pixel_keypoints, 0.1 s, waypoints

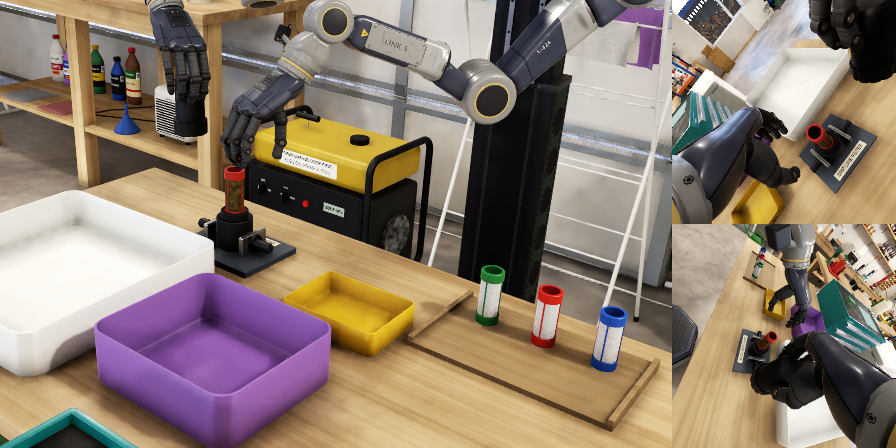R -251 -230 1419, -4 91 40, 53 36 -77, 41, tips 15 20 124, 23 76 126, 4 77 126, -12 68 122, -28 69 109. L -127 -112 1320, -4 91 41, 87 -17 47, 56, tips 15 -11 124, 21 -82 126, 4 -82 125, -12 -83 122, -28 -85 109. Base. Camera 1429, 5 -91 -41

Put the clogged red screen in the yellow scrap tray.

R348193507346293504354302510t503536488i497476494m500486496r500500500 L398282528420385527375393526t500500500i500500500m500500500r500500500l500500500 B500500500
